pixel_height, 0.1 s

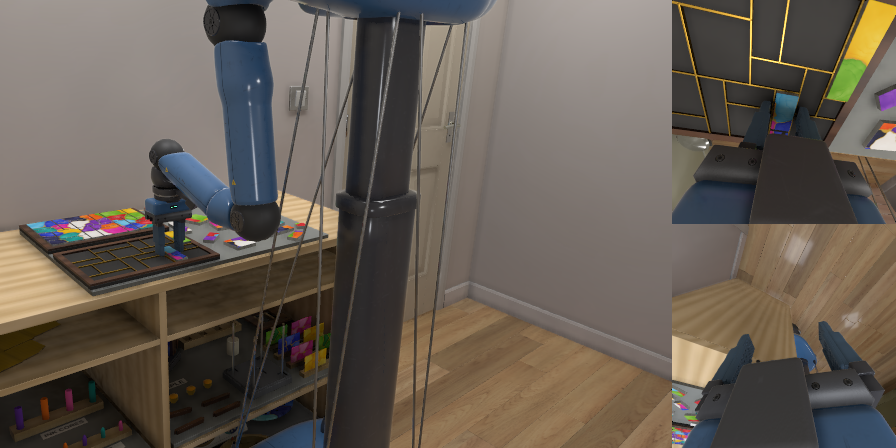R 196 401 1943, 0 100 0, 99 0 -14, 94. L -368 495 1294, 0 100 0, 73 0 69, 39. Base. Camera 532, 2 30 95, 100 -6 0

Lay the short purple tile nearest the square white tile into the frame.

R385166131 L168245041
